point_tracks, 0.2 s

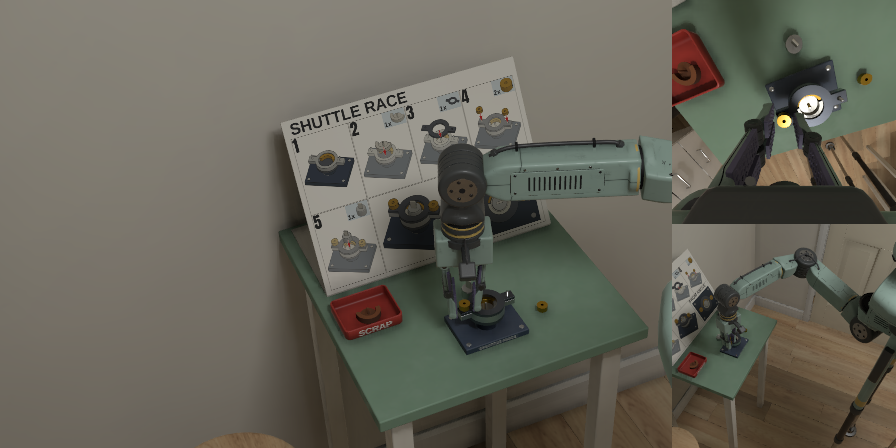R 199 118 1738, 9 76 64, 100 -6 -6, 24. Base. Camera 1304, -9 -76 -64
0: (462.1, 241.0, 1.660)
1: (449.0, 299.8, 1.739)
2: (477.7, 298.1, 1.736)
base: (0.000, 0.000, 0.000)

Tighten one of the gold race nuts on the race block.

0: (462.1, 240.9, 1.660)
1: (451.0, 304.2, 1.731)
2: (475.5, 293.6, 1.744)
